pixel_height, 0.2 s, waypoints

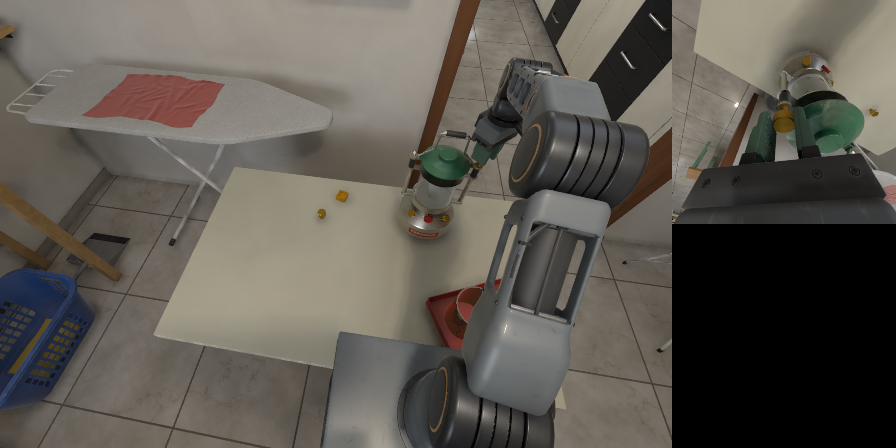R 356 522 557, 0 100 0, -82 0 -57, 25. Base. Camera 812, 0 83 56, 100 0 0

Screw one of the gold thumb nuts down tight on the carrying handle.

R484153290500501500510 B500500500
